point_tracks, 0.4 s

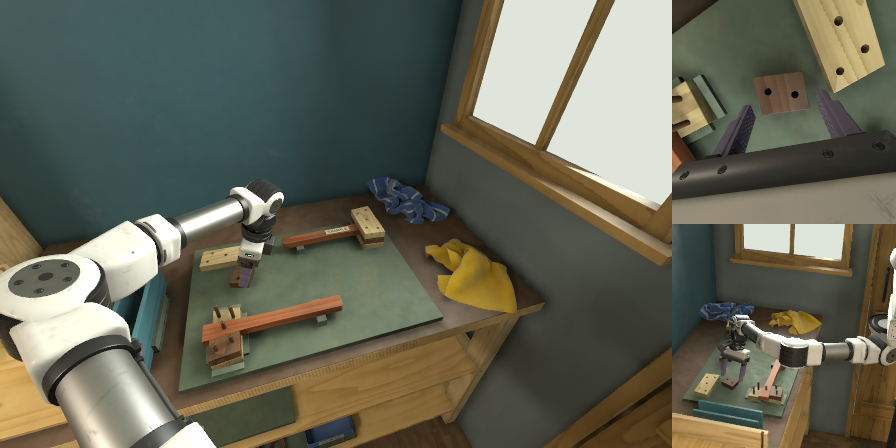R -222 114 741, -32 76 57, -3 -60 80, 74. Base. Camera 594, 0 -79 -61
0: (254.4, 233.2, 0.673)
1: (242.3, 282.9, 0.704)
2: (250.1, 255.6, 0.778)
base: (0.000, 0.000, 0.000)

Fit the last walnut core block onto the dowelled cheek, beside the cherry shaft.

0: (253.5, 239.0, 0.683)
1: (241.7, 287.9, 0.714)
2: (249.4, 260.4, 0.788)
